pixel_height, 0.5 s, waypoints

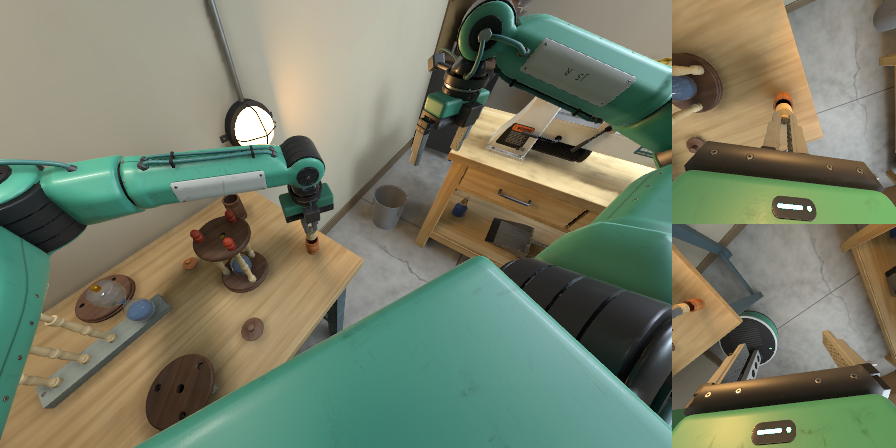R 223 285 437, 0 100 0, 89 0 46, 110. L -66 453 356, -2 100 7, 93 -1 37, 11. Base. Camera 565, 0 78 63, 100 0 0

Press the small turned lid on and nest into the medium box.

R436150280500500500500 L309230095500500500490 B500500500
